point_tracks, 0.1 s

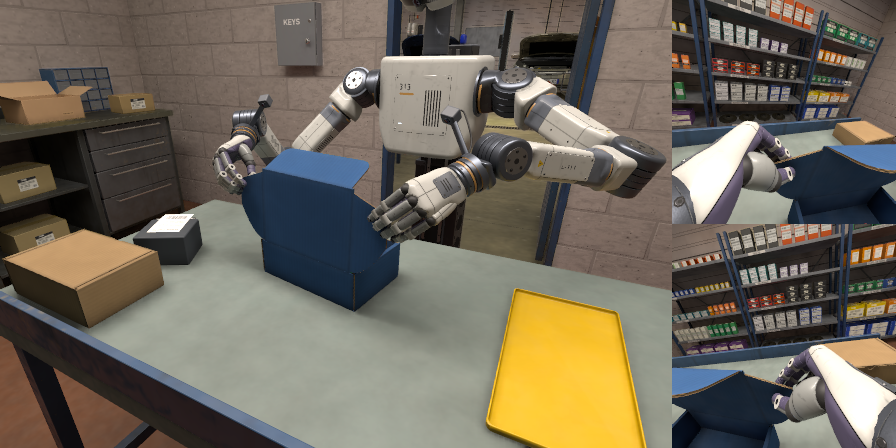R -195 -89 834, 45 83 -32, -70 11 -71, 9, tips 16 34 124, 21 58 125, 4 58 125, -12 53 122, -27 57 109. L 72 -10 643, -70 49 51, 50 -17 85, 1, tips 15 -38 125, 21 -54 126, 4 -55 126, -13 -55 122, -28 -57 109. Base. Camera 450, -1 -92 -40
0: (224.7, 139.3, 0.872)
1: (250.4, 181.6, 0.844)
2: (238.9, 182.0, 0.824)
3: (0.016, 0.034, 0.124)
4: (0.021, 0.058, 0.125)
5: (0.004, 0.058, 0.125)
6: (-0.012, 0.053, 0.122)
7: (-0.027, 0.057, 0.109)
10: (438.8, 177.4, 0.581)
11: (380.6, 216.1, 0.652)
12: (375.4, 218.0, 0.634)
13: (0.015, -0.038, 0.125)
14: (0.021, -0.054, 0.126)
15: (0.004, -0.055, 0.126)
16: (-0.013, -0.055, 0.122)
17: (-0.028, -0.057, 0.109)
base: (0.000, 0.000, 0.000)

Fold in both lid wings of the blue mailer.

0: (225.0, 139.3, 0.872)
1: (249.3, 181.6, 0.842)
2: (240.6, 181.9, 0.826)
3: (0.015, 0.038, 0.124)
4: (0.021, 0.053, 0.125)
5: (0.004, 0.054, 0.125)
6: (-0.012, 0.051, 0.121)
7: (-0.027, 0.054, 0.109)
10: (438.6, 177.3, 0.581)
11: (380.3, 216.0, 0.652)
12: (375.5, 217.9, 0.635)
13: (0.016, -0.043, 0.123)
14: (0.021, -0.050, 0.125)
15: (0.004, -0.054, 0.125)
16: (-0.013, -0.049, 0.122)
17: (-0.028, -0.050, 0.109)
